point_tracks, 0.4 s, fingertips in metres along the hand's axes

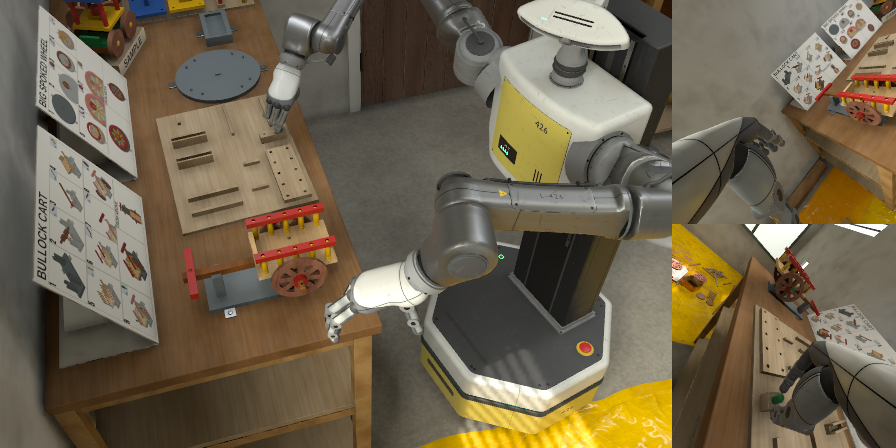R -140 -251 1746, -23 64 73, -25 69 -68, 11, tips 15 32 134, 16 70 136, 7 47 80, -11 44 71. L 62 148 1049, 3 67 74, 100 2 -6, 104, tips 9 10 133, 25 -112 135, 7 -113 135, -11 -113 131. Base. Camera 1174, -3 -67 -74
0: (287.9, 85.5, 1.658)
1: (281.2, 119.4, 1.757)
2: (277.4, 126.7, 1.736)
3 thumb: (0.015, 0.032, 0.134)
4 index: (0.016, 0.070, 0.136)
5 middle: (0.007, 0.047, 0.080)
6 ring: (-0.011, 0.044, 0.071)
10: (377.2, 272.1, 0.960)
11: (417.5, 322.5, 1.046)
12: (335.3, 320.5, 1.053)
13 thumb: (0.009, 0.010, 0.133)
14 index: (0.025, -0.112, 0.135)
15 middle: (0.007, -0.113, 0.135)
16 ring: (-0.011, -0.113, 0.131)
base: (0.000, 0.000, 0.000)

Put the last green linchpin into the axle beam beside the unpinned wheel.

0: (288.2, 86.1, 1.659)
1: (281.4, 120.0, 1.758)
2: (277.6, 127.3, 1.737)
3 thumb: (0.015, 0.031, 0.134)
6 ring: (-0.011, 0.044, 0.070)
10: (377.1, 272.0, 0.960)
11: (417.4, 322.4, 1.046)
12: (335.2, 320.3, 1.053)
